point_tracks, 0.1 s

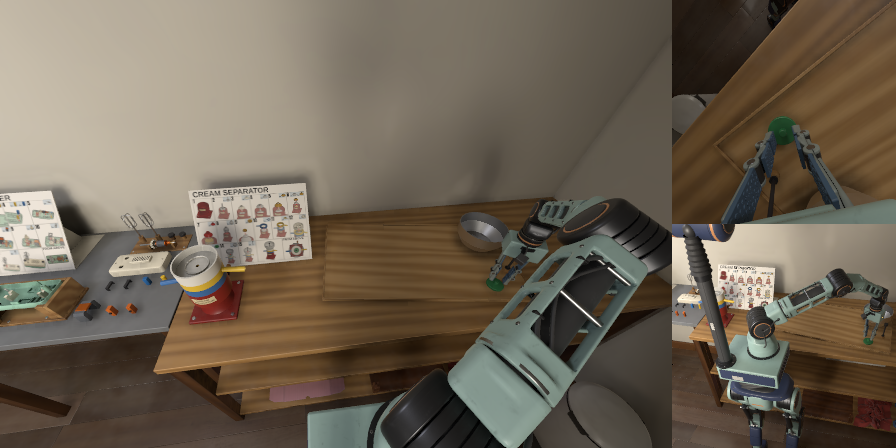R 568 181 838, -1 74 67, -92 -27 29, 30. Base. Camera 760, 0 -74 -67
0: (517.2, 252.3, 0.758)
1: (507.5, 277.7, 0.831)
2: (491.4, 272.9, 0.845)
base: (0.000, 0.000, 0.000)

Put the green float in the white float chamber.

0: (516.7, 252.1, 0.759)
1: (507.3, 277.6, 0.832)
2: (491.2, 272.8, 0.846)
